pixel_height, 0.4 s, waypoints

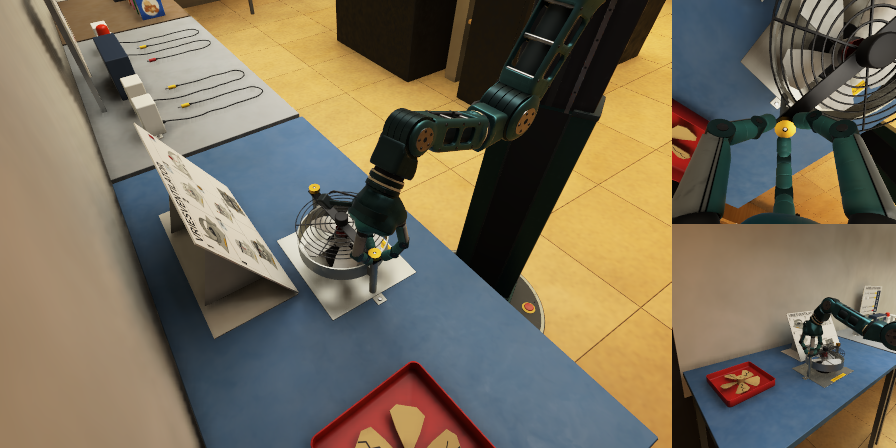R 52 585 480, -1 100 0, 67 0 74, 23, tips 0 -20 151, 18 11 152, -16 9 151. Base. Camera 717, -3 72 69, 100 4 0

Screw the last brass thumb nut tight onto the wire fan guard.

R374251133500475499507t500497501i502501500m496503500
